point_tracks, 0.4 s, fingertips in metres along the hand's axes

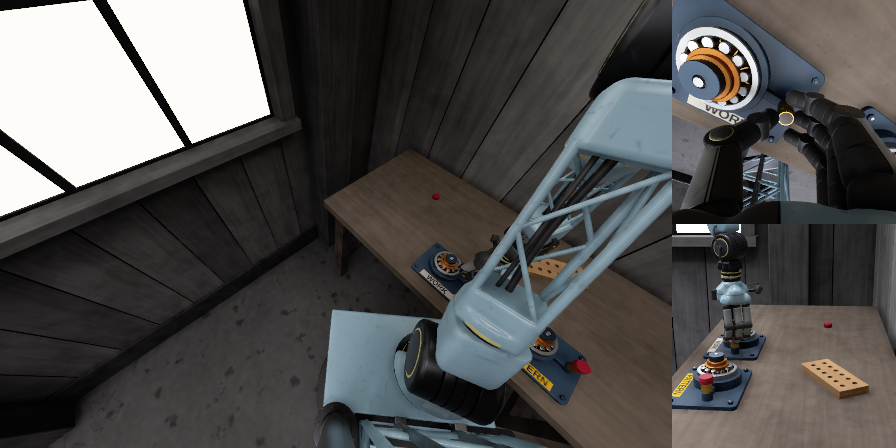R 490 197 791, 0 58 81, 94 29 -21, 18, tips 0 -19 175, 30 11 176, 0 22 179, -30 11 175. Base. Camera 1689, 0 -58 -81
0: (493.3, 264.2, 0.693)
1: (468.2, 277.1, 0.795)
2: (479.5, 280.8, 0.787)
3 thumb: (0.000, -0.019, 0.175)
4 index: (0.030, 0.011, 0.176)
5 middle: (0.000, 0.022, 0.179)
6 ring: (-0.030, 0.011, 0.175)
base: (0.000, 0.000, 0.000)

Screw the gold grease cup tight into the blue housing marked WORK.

0: (493.7, 264.3, 0.693)
1: (472.0, 276.2, 0.797)
2: (476.3, 282.0, 0.784)
3 thumb: (0.000, -0.012, 0.174)
4 index: (0.030, 0.014, 0.176)
5 middle: (0.000, 0.012, 0.176)
6 ring: (-0.030, 0.013, 0.176)
